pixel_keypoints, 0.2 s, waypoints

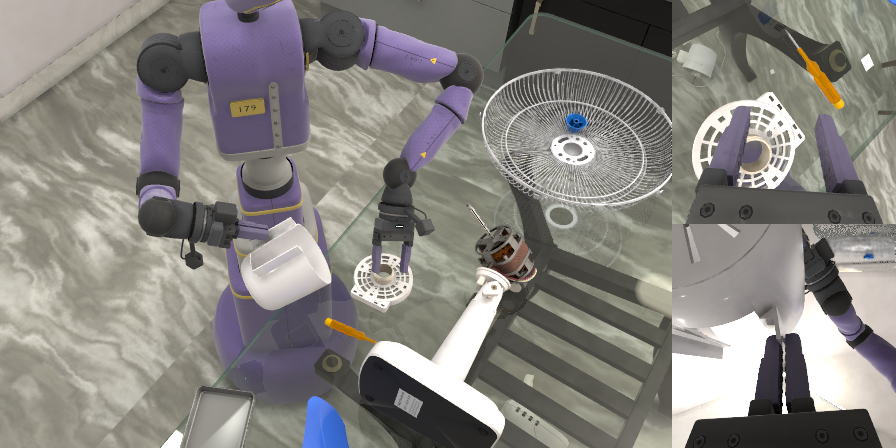R -131 14 1268, 92 15 35, -18 -63 75, 2. L 104 82 1405, -9 98 17, -92 -2 -39, 49. Camera 1259, -1 -62 -78

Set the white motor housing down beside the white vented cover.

R357495500425515501424506498 L568473496539560491571568489
